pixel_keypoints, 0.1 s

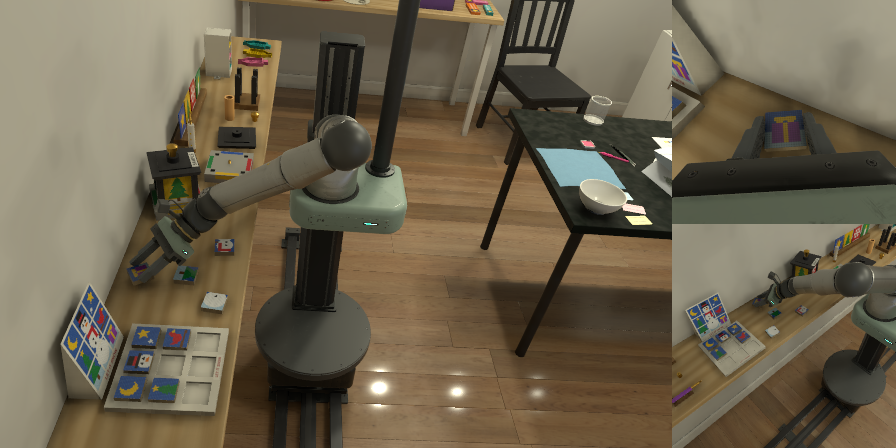R -445 102 1280, -74 67 -4, -55 -57 62, 46. Base. Camera 1799, 10 -77 -63

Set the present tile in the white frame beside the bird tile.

R344503474310569483303546479 B500500500
